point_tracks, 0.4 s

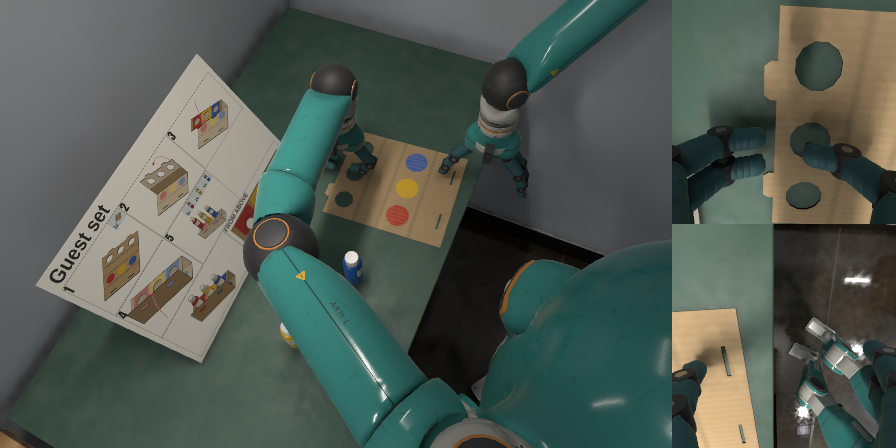R 277 -88 900, 12 49 86, 92 26 -28, 126, tips 0 -75 145, 12 73 147, -12 74 147. L 16 -114 952, 8 42 90, 93 29 -22, 26, tips 0 22 130, 12 -21 130, -12 -21 130. Base. Camera 828, -8 -42 -90
0: (492.7, 134.8, 0.797)
1: (443.8, 167.4, 0.921)
2: (522.0, 185.7, 0.880)
3: (0.000, -0.075, 0.145)
4: (0.012, 0.073, 0.147)
5: (-0.012, 0.074, 0.147)
10: (338.5, 129.9, 0.844)
11: (353.8, 169.0, 0.947)
12: (332.2, 162.8, 0.957)
13: (0.000, 0.022, 0.130)
14: (0.012, -0.021, 0.130)
15: (-0.012, -0.021, 0.130)
base: (0.000, 0.000, 0.000)

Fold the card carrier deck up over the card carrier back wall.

0: (491.8, 138.1, 0.805)
1: (443.4, 169.9, 0.929)
2: (520.9, 188.2, 0.889)
3: (0.000, -0.075, 0.146)
4: (0.012, 0.074, 0.147)
10: (339.0, 133.7, 0.852)
11: (354.3, 172.0, 0.955)
12: (332.7, 165.8, 0.966)
14: (0.012, -0.022, 0.130)
15: (-0.012, -0.022, 0.130)
